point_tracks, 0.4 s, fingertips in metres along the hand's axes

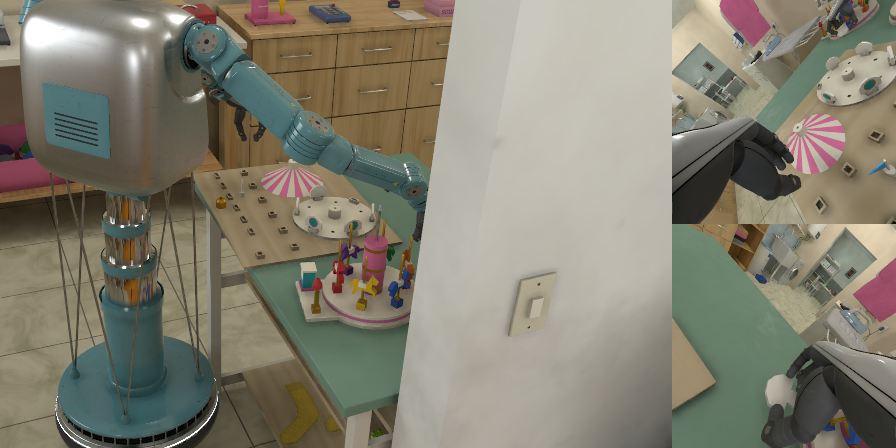R 239 36 2049, -6 86 50, 81 -26 53, 28, tips 16 18 107, 16 77 108, 6 45 63. L -243 -248 2289, -5 85 52, -97 8 -23, 18, tips 15 -30 125, 22 -63 126, 4 -63 125. Base. Camera 1084, 7 -87 -50
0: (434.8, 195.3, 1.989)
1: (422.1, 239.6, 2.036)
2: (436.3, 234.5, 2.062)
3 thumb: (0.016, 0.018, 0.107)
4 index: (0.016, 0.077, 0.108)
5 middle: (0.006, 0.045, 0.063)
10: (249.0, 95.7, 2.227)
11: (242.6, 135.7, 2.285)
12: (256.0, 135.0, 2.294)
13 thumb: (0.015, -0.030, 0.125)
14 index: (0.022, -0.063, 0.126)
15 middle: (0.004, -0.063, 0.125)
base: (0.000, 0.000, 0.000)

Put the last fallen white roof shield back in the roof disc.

0: (432.1, 193.6, 1.989)
1: (420.3, 236.2, 2.044)
2: (429.9, 232.8, 2.061)
3 thumb: (0.016, 0.021, 0.106)
4 index: (0.016, 0.072, 0.106)
10: (245.7, 93.9, 2.229)
11: (239.2, 134.0, 2.287)
12: (252.8, 133.2, 2.296)
14 index: (0.021, -0.063, 0.126)
